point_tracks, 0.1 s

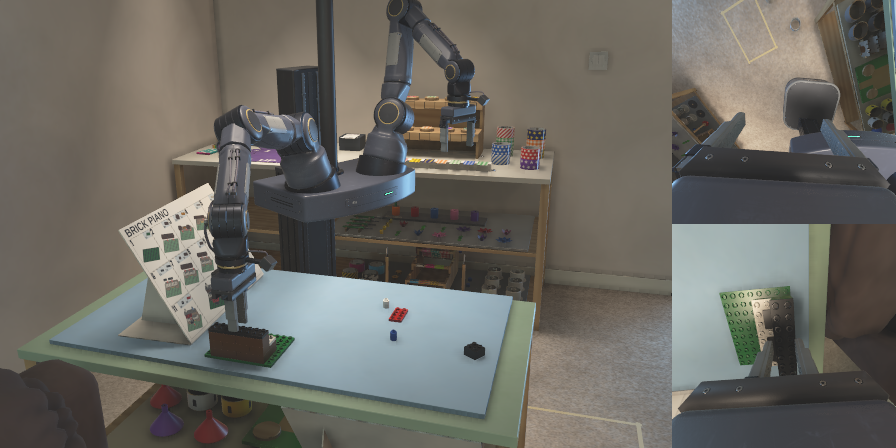R -208 207 1383, 4 95 30, -33 30 -89, 31. L 374 -243 2010, 3 95 31, -76 22 -61, 110. Base. Camera 719, -3 -95 -31
0: (232.1, 267.9, 1.347)
1: (242.3, 315.4, 1.406)
2: (231.2, 325.8, 1.361)
10: (457.5, 104.9, 1.972)
11: (442.4, 147.3, 1.970)
12: (469.7, 141.0, 2.049)
base: (0.000, 0.000, 0.000)

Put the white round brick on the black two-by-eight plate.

0: (242.5, 253.4, 1.352)
1: (252.6, 301.4, 1.411)
2: (241.2, 311.2, 1.367)
10: (457.6, 105.0, 1.973)
11: (442.4, 147.3, 1.971)
12: (469.8, 141.1, 2.050)
